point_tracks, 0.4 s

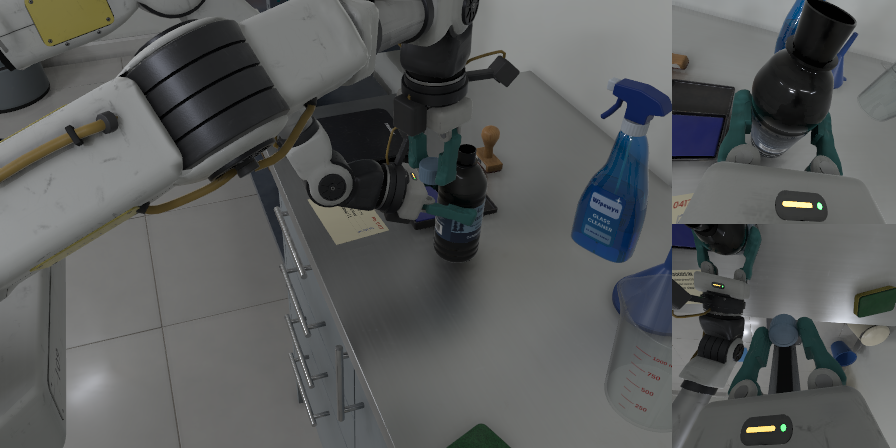R 110 -70 793, 6 77 64, 59 49 -64, 29. L 170 -35 966, 94 14 30, 16 61 -78, 66. Camera 686, -2 -78 -62
0: (434.1, 67.4, 0.716)
1: (416.7, 153.4, 0.809)
2: (445.8, 171.9, 0.777)
10: (377.2, 185.1, 0.930)
11: (466.1, 216.7, 0.933)
12: (447.7, 180.8, 1.000)

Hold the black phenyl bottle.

0: (412.0, 53.2, 0.740)
1: (405.5, 143.1, 0.823)
2: (417.2, 149.9, 0.811)
10: (335.1, 203.5, 0.893)
11: (426.6, 236.0, 0.896)
12: (414.1, 201.0, 0.955)
